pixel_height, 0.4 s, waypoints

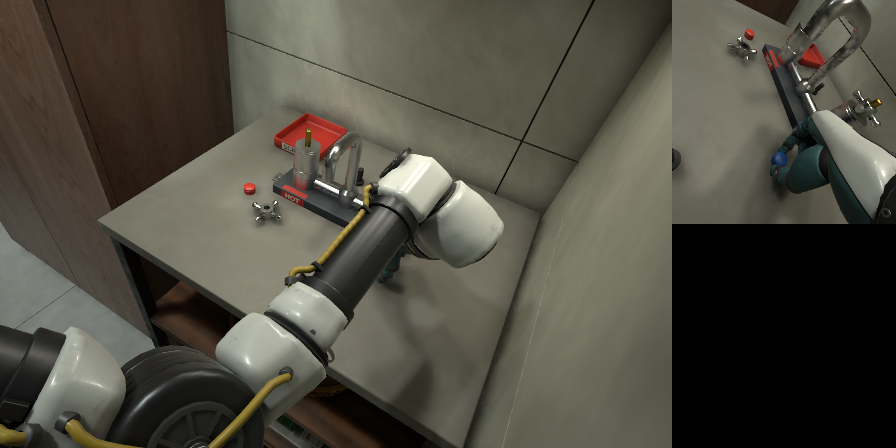R 123 485 404, -1 100 0, -25 0 97, 7, tips 16 31 125, 15 61 126, 7 45 62, -10 43 56, -22 41 51. Base. Camera 500, 8 70 71, 99 -11 0

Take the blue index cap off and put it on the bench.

R378266015500498500509t500492500i500508500m500500502r500499502l500500500 B500500500
